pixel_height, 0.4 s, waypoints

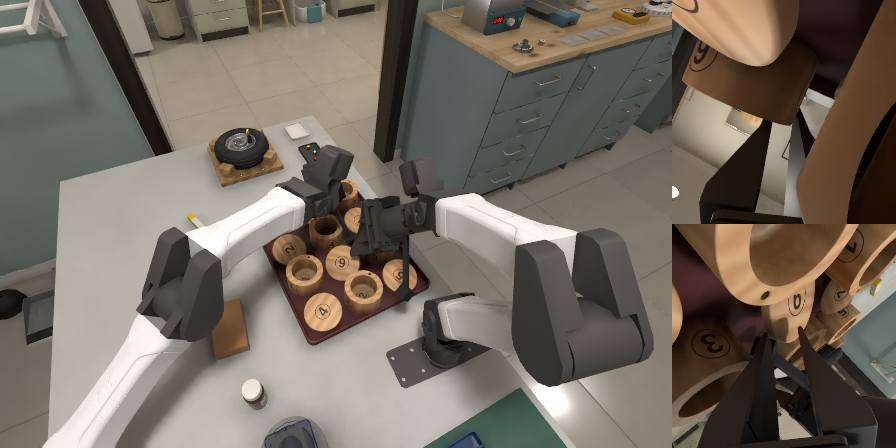R 47 583 420, -68 66 32, -73 -52 -45, 22. L -15 592 608, -4 47 88, -95 27 -18, 16. Camera 642, 0 76 65, 100 0 0

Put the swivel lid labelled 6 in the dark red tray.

R366245090 L328191050498500500499
